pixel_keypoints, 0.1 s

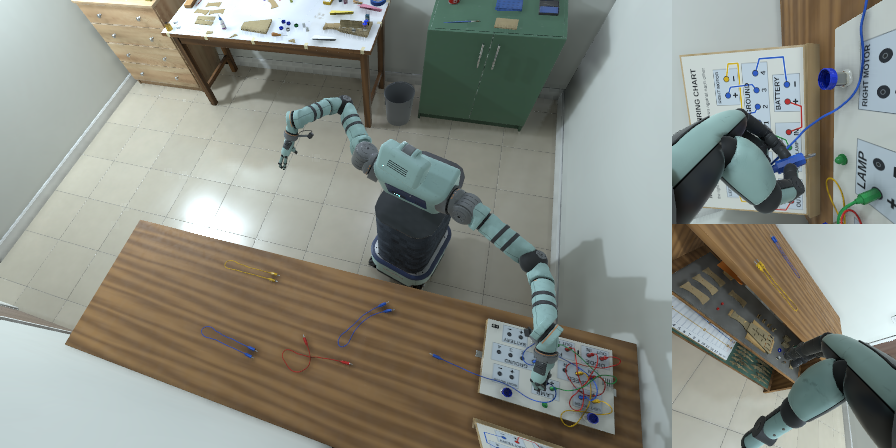R -215 -297 1607, 1 37 93, -55 77 -31, 81, tips 13 -10 103, 18 89 104, 3 90 105. L 673 518 1112, 58 69 44, 64 -71 28, 2, tips 15 -27 91, 16 -44 93, 5 -38 52. Base. Camera 1446, -13 -45 -88

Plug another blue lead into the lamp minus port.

R449381500 L694711527710739513709744516t504476484i506522480m500500500 B500500500
